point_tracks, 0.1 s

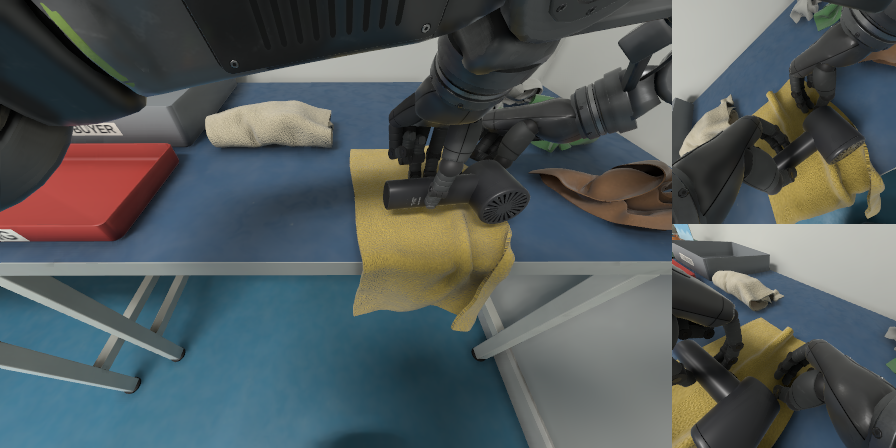R 196 -71 368, -43 72 55, -38 -69 61, 6, tips 15 36 125, 24 57 125, 6 57 125, -10 40 66, -21 39 60. L 116 -44 300, 0 78 62, 0 62 -78, 23, tips 15 -27 124, 24 -66 126, 6 -65 125, -10 -42 56, -22 -42 51. Base. Head 0 20. Camera 1031, 0 -66 -75
0: (529.2, 99.8, 0.303)
1: (467.3, 182.1, 0.360)
2: (455.6, 172.5, 0.376)
3: (0.015, 0.036, 0.125)
4: (0.024, 0.057, 0.125)
5: (0.006, 0.057, 0.125)
6: (-0.010, 0.040, 0.066)
7: (-0.021, 0.039, 0.060)
10: (456.1, 78.0, 0.226)
11: (431.7, 197.4, 0.283)
12: (421.3, 180.0, 0.317)
13: (0.015, -0.027, 0.124)
14: (0.024, -0.066, 0.126)
15: (0.006, -0.065, 0.125)
16: (-0.010, -0.042, 0.056)
17: (-0.022, -0.042, 0.051)
base: (0.000, 0.000, 0.000)
head: (0.001, 0.348)

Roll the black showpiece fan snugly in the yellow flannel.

0: (530.7, 101.0, 0.304)
1: (468.8, 182.9, 0.361)
2: (457.0, 173.2, 0.377)
4: (0.024, 0.058, 0.126)
5: (0.006, 0.057, 0.126)
10: (456.1, 77.3, 0.225)
11: (429.9, 193.8, 0.289)
12: (423.0, 182.3, 0.311)
13: (0.018, -0.060, 0.111)
14: (0.021, -0.048, 0.119)
15: (0.005, -0.047, 0.117)
16: (-0.011, -0.042, 0.056)
